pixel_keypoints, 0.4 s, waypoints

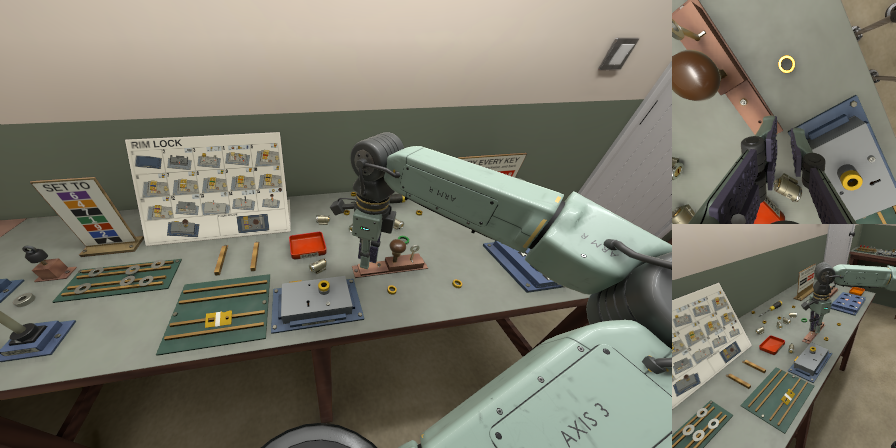R 71 79 560, 0 79 62, -37 57 -73, 14. Base. Camera 491, 0 -79 -61

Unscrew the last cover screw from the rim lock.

R510514404514575404500582429 B500500500
